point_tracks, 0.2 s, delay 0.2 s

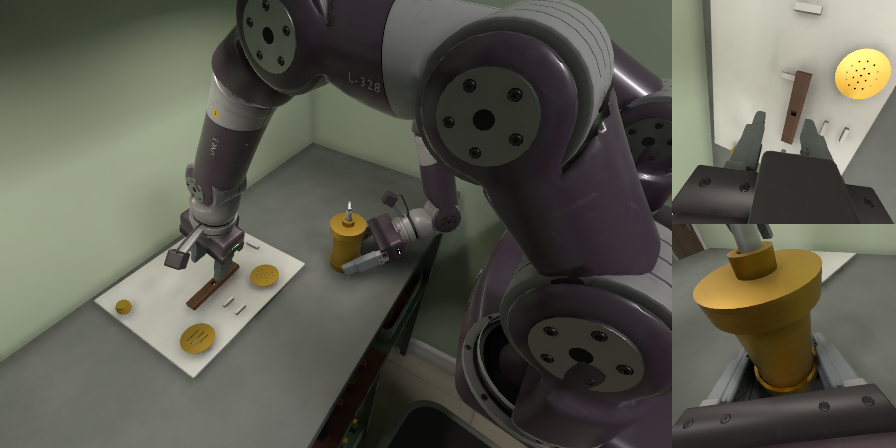R 18 67 775, -92 39 6, -23 -64 74, 66. L -230 71 666, -30 59 75, 80 58 -14, 44. Base. Camera 575, 4 -76 -65
0: (395.6, 232.6, 0.768)
1: (348.4, 269.5, 0.743)
2: (338.6, 241.0, 0.807)
10: (212.1, 222.8, 0.576)
11: (222.3, 272.4, 0.661)
12: (196.0, 251.3, 0.671)
base: (0.000, 0.000, 0.000)

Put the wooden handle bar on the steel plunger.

0: (395.3, 232.5, 0.768)
1: (347.6, 267.8, 0.747)
2: (338.9, 242.7, 0.803)
10: (209.3, 223.4, 0.580)
11: (222.0, 273.7, 0.664)
12: (196.0, 253.4, 0.675)
